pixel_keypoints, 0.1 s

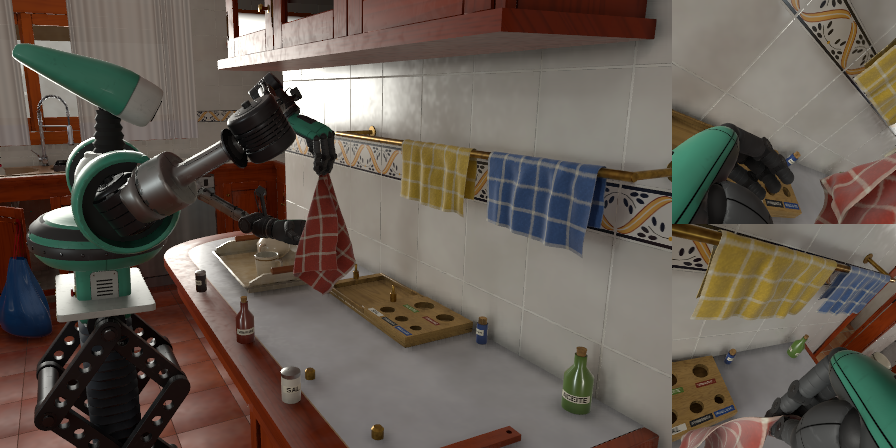R -28 -131 1309, 16 94 30, 90 -1 -44, 0, tips 14 48 123, 23 53 127, 4 52 126, -12 47 121, -28 49 109. L -72 37 1498, 39 33 -86, -92 9 -38, 36, tips 15 -21 124, 21 -72 125, 4 -72 125, -13 -73 122, -28 -75 109. Base. Camera 591, -1 -97 -23

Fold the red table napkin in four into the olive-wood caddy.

R478340501483417500490417498t507535479i496475488m501488493r500500500l500500500 L459498500461522499484519501t500501500i500500500m500500500r500499500l500499500 B500500500
